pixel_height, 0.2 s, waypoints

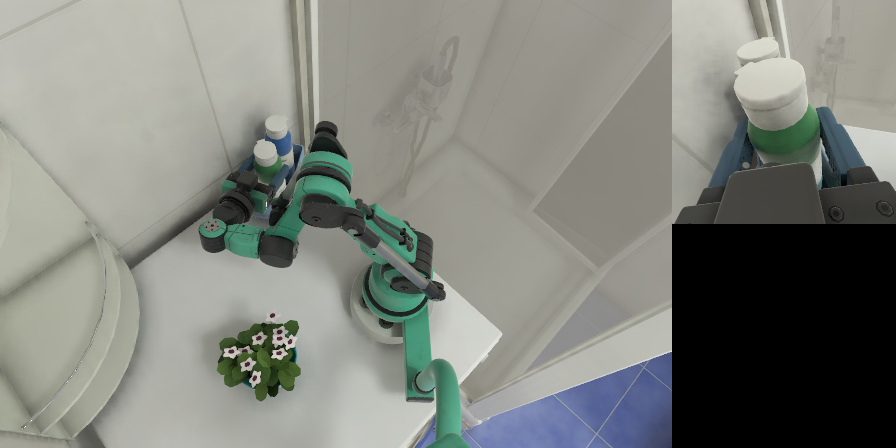R -105 690 482, 37 26 89, 92 0 -38, 49. Camera 819, 2 88 47, 100 -2 0

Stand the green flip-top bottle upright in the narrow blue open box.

R267169122500500500490
